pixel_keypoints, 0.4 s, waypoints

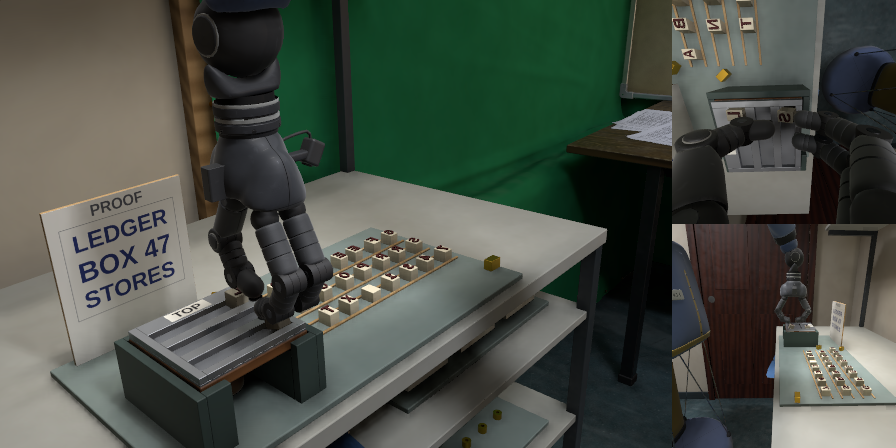R -70 80 645, 5 93 36, 65 25 -72, 20, tips 0 -22 158, 15 20 160, -15 21 160. Base. Camera 421, -5 -93 -37

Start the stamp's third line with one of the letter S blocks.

R420468510422624506441642512t500500500i500500500m500500500 B500500500
